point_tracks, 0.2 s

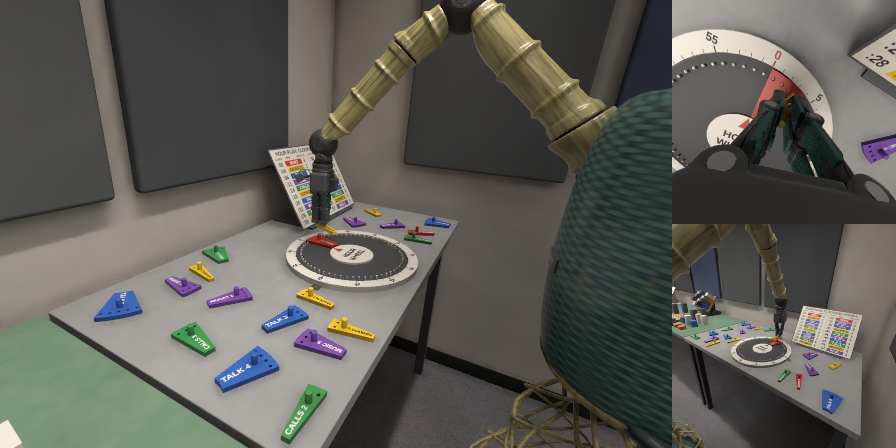R -49 -22 1059, -5 95 32, 29 -29 91, 11. Camera 417, 5 -94 -33
0: (321.2, 179.1, 1.020)
1: (318.2, 217.4, 1.045)
2: (321.4, 214.8, 1.073)

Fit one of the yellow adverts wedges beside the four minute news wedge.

0: (325.9, 181.1, 1.042)
1: (323.6, 218.1, 1.071)
2: (325.7, 216.4, 1.089)
